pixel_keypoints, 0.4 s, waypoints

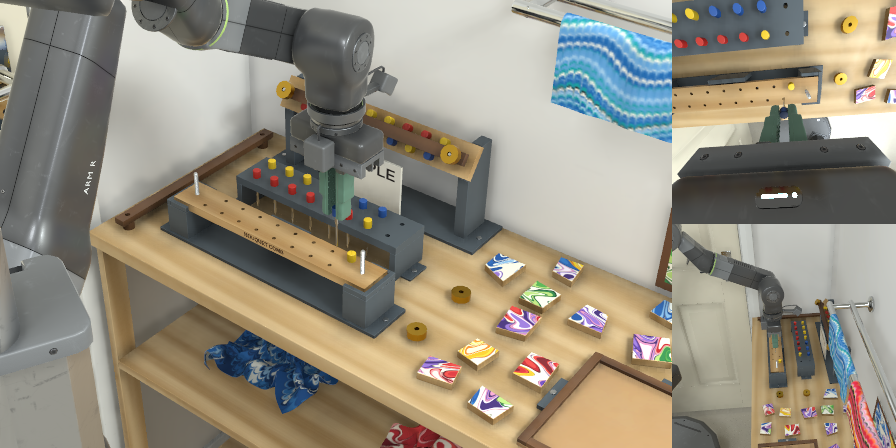R 1 -23 1421, 0 82 57, 79 35 -51, 11. Camera 944, 1 -82 -57

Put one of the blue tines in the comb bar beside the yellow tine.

R493358496487477494499485498
